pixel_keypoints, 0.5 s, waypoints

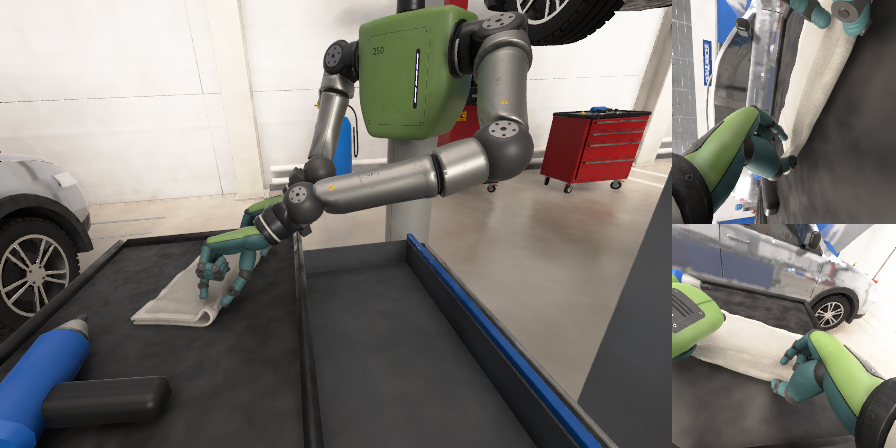R -180 55 680, -21 98 5, -97 -21 14, 15, tips 16 26 124, 16 68 125, 6 45 72, -10 40 62, -22 39 56. L -209 123 528, -29 93 -21, 94 25 -22, 15, tips 15 -26 124, 16 -68 125, 6 -44 71, -10 -40 64, -21 -39 58. Camera 1163, -4 -92 -40

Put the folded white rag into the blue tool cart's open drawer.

R430455498427537498410530499t500497500i499503500m500499502r500500504l500500503 L403506500389608497369598499t500503500i500497500m500500503r500500502l500500501
